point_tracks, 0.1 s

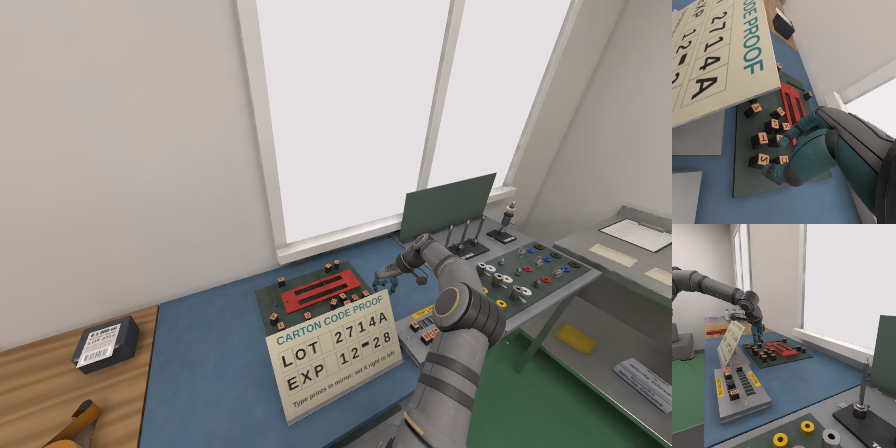R 157 222 818, -1 86 51, -97 -12 19, 17, tips 12 18 104, 13 60 105, 5 36 62. Base. Head -26 31. Camera 742, 0 -85 -52
0: (386.6, 261.6, 0.758)
1: (388.2, 291.1, 0.815)
2: (376.7, 289.1, 0.822)
3: (0.012, 0.018, 0.104)
4: (0.013, 0.060, 0.105)
5: (0.005, 0.036, 0.062)
base: (0.000, 0.000, 0.000)
head: (-0.461, 0.546)

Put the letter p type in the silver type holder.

0: (356.5, 261.3, 0.746)
1: (361.6, 287.0, 0.817)
2: (350.4, 288.4, 0.814)
5: (0.005, 0.037, 0.062)
